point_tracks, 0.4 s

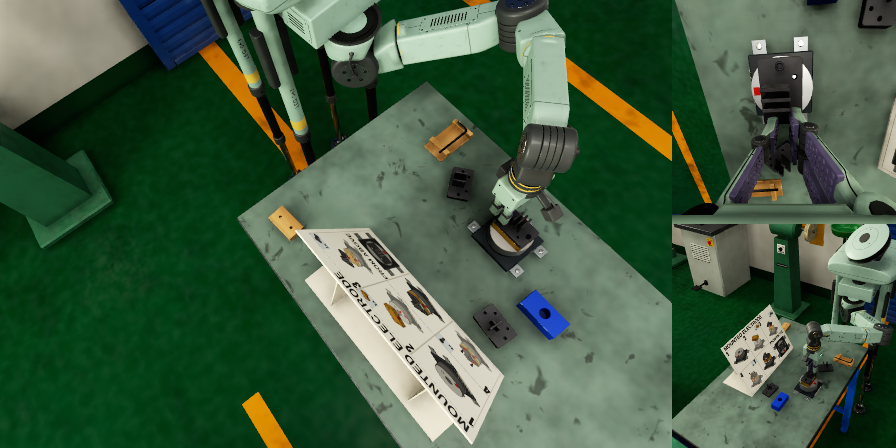R 348 -29 876, 12 35 93, -83 54 -10, 14. Base. Camera 949, -12 -35 -93
0: (521.3, 183.2, 0.765)
1: (510.9, 204.3, 0.878)
2: (497.9, 213.2, 0.875)
base: (0.000, 0.000, 0.000)

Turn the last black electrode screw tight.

0: (521.4, 183.3, 0.765)
1: (508.3, 206.1, 0.878)
2: (500.6, 211.4, 0.876)
